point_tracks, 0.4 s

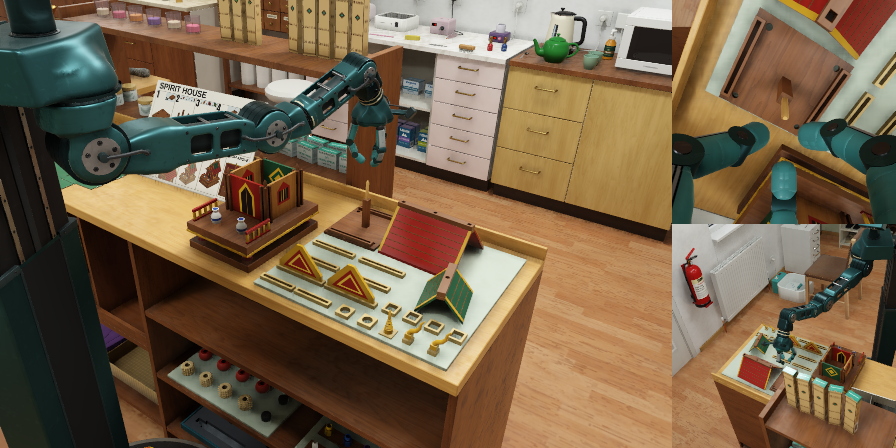R 84 -163 1425, -2 87 49, -57 40 -72, 24, tips 0 -21 153, 18 10 153, -18 10 152. Base. Camera 1627, 2 -87 -50
0: (371.5, 110.1, 1.365)
1: (373.8, 154.2, 1.441)
2: (364.4, 159.9, 1.409)
3: (0.000, -0.021, 0.153)
4: (0.018, 0.010, 0.153)
5: (-0.018, 0.010, 0.152)
base: (0.000, 0.000, 0.000)

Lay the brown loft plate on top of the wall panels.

0: (370.9, 121.0, 1.379)
1: (373.2, 164.2, 1.454)
2: (363.9, 170.0, 1.422)
5: (-0.017, 0.010, 0.152)
